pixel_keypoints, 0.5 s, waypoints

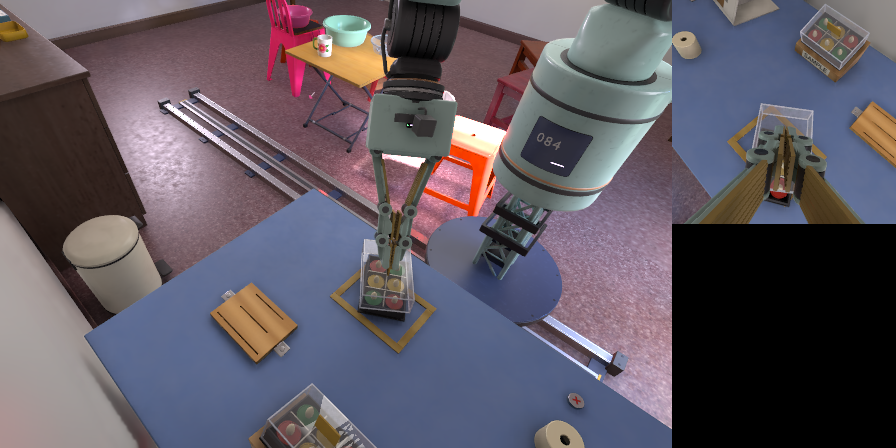R 89 49 605, -10 97 22, -99 -10 1, 0. Camera 588, 6 -69 -72

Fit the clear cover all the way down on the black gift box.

R570433530561539530551536532
